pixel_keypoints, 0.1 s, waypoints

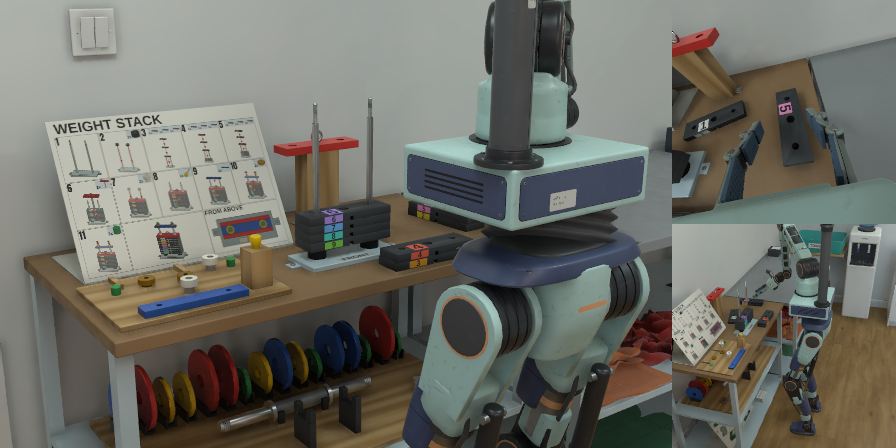R 261 -85 1834, -52 42 74, 76 -17 63, 75. Base. Camera 502, 0 -96 -27

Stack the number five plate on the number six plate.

R661398502609444503639434502 B500500500
